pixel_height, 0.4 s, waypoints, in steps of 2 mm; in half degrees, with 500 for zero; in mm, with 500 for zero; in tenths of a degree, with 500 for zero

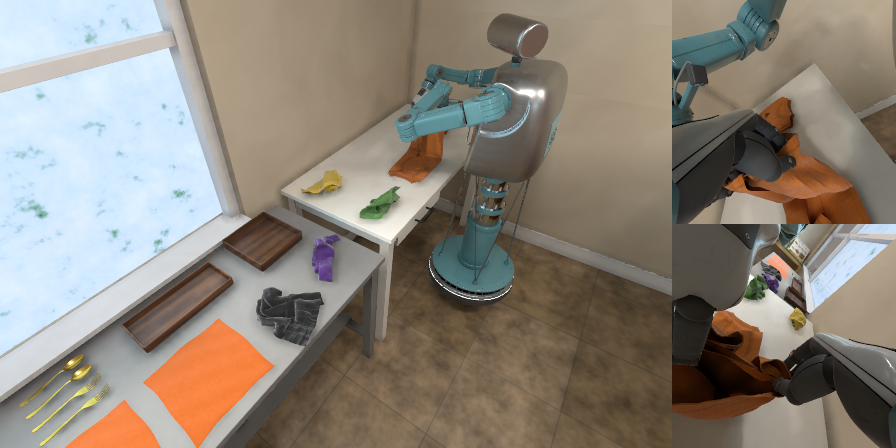R 390 759 1715, 0 100 0, -81 0 -59, 0, tips 17 44 122, 21 58 125, 4 50 122. L 490 759 1631, 0 100 1, -34 0 -94, 0, tips 16 -42 122, 21 -57 125, 4 -54 124. Base. Camera 1759, -3 65 76, 100 4 0

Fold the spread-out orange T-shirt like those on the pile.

R415117503500500500500t504532481i498473487m501493496 L438123504500500500500t504468481i499525488m501510495
